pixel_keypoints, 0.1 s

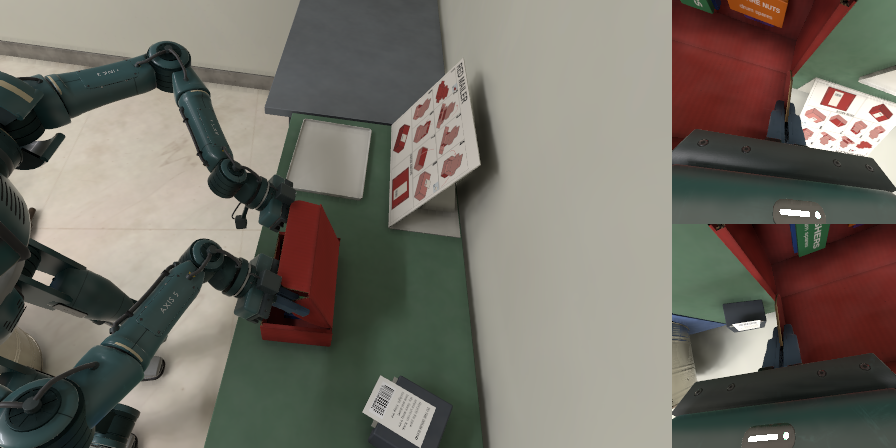R -63 159 783, 78 46 43, 15 -80 59, 2. L -49 -6 912, 79 40 47, 1 -77 63, 2. Base. Camera 867, 8 -60 -79

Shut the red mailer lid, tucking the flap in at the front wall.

R402595532460633513461621508 L421471525471494507471502512 B500500500
